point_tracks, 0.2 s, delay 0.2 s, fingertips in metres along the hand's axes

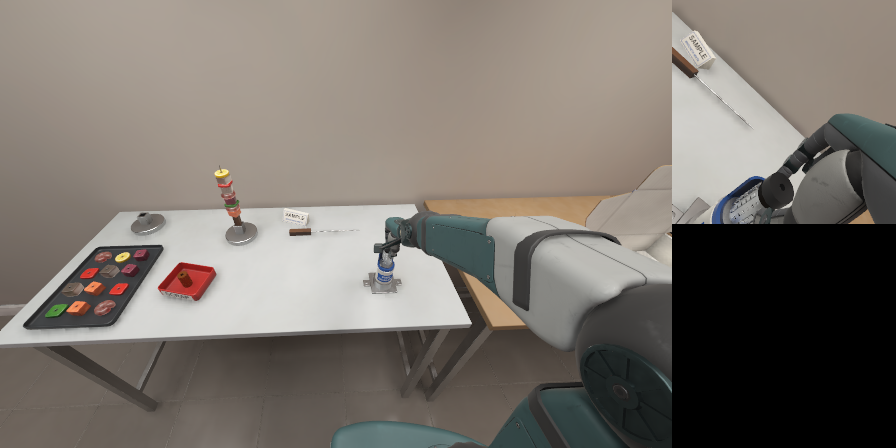R 151 66 700, 0 67 75, -4 -75 67, 19, tips 16 24 124, 16 70 126, 7 45 62. Base. Camera 1474, 0 -76 -65
0: (397.0, 217.3, 0.611)
1: (390.3, 252.3, 0.687)
2: (387.7, 241.0, 0.713)
3 thumb: (0.016, 0.024, 0.124)
4 index: (0.016, 0.070, 0.126)
5 middle: (0.007, 0.045, 0.062)
base: (0.000, 0.000, 0.000)

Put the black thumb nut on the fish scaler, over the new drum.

0: (398.4, 225.5, 0.601)
1: (391.0, 259.9, 0.681)
2: (387.3, 239.9, 0.718)
3 thumb: (0.016, 0.008, 0.124)
4 index: (0.015, 0.087, 0.125)
5 middle: (0.006, 0.044, 0.072)
